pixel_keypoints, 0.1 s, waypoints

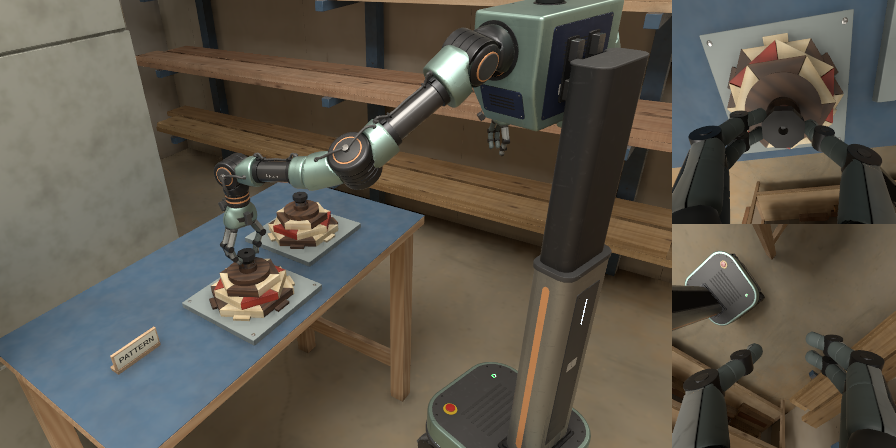R 555 -261 1791, 5 86 50, -12 -49 86, 48, tips 0 -33 146, 12 32 147, -12 32 147. L -234 75 1364, 4 86 50, 74 -37 57, 40, tips 0 29 145, 12 -27 146, -12 -28 147. Base. Camera 883, -6 -86 -50

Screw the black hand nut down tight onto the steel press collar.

R664334500663389503657381498t500501500i500500500m500500500 L404482499419541488402542512t500489497i500509498m500511497 B500499500
